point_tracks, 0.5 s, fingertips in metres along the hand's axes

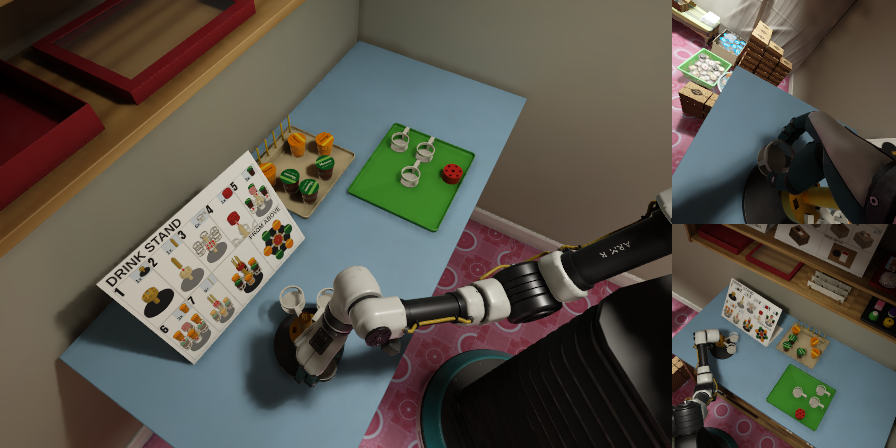R -27 291 795, 1 53 85, -72 59 -36, 48, tips 15 12 124, 23 75 125, 6 76 125, -10 43 56, -22 42 51. Base. Camera 1745, 0 -54 -84
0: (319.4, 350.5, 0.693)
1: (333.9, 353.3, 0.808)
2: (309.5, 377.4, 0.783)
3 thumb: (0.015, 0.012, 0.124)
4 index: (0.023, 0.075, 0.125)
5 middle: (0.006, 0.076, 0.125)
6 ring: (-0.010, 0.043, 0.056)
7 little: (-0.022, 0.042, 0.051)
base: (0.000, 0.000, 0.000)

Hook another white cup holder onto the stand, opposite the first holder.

0: (317.5, 347.7, 0.708)
1: (330.8, 357.0, 0.816)
2: (311.9, 375.6, 0.795)
3 thumb: (0.016, 0.035, 0.120)
4 index: (0.023, 0.063, 0.123)
5 middle: (0.006, 0.065, 0.122)
6 ring: (-0.011, 0.042, 0.056)
7 little: (-0.021, 0.041, 0.051)
